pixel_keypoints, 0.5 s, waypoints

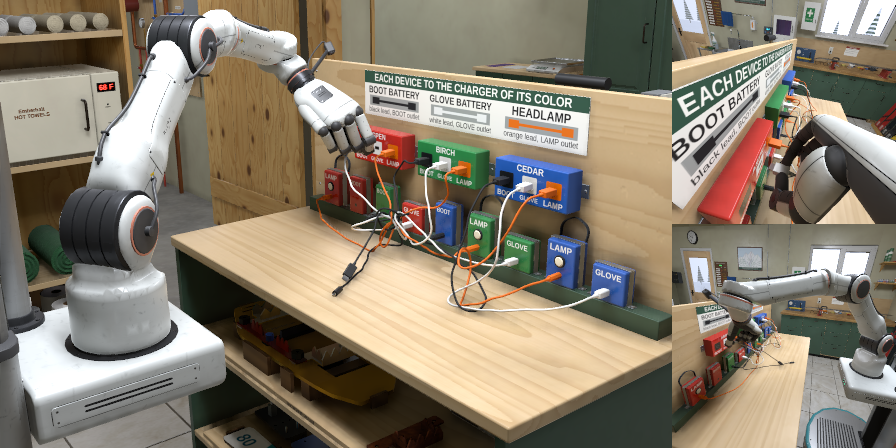R 57 -154 1746, 40 77 50, 51 26 -82, 3, tips 26 49 154, 26 82 156, 9 64 88, -14 62 79, -32 59 71. Base. Camera 570, -2 -95 -30

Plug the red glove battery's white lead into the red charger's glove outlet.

R509327505529393503532395506t502510496i502490495m500500500r500500500l501500500 B500500500
